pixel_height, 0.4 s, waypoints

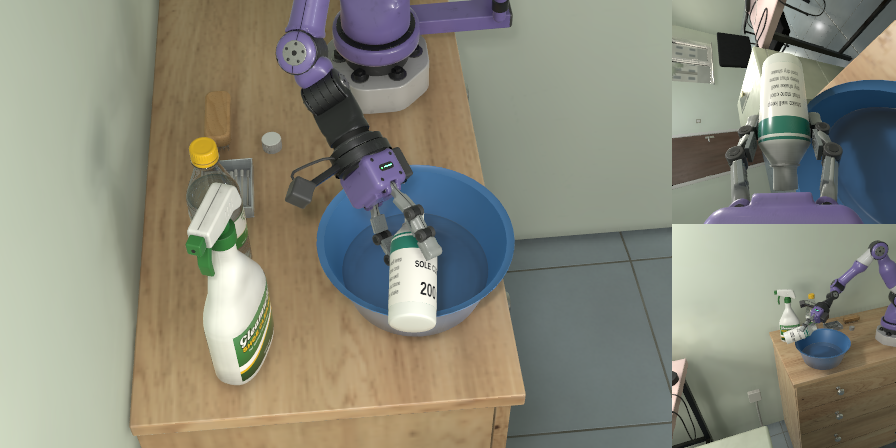R 32 935 729, 44 46 -77, -48 85 23, 49. Camera 1085, -4 77 64, 100 6 0

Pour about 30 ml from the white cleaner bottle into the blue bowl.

R415257149490499500495
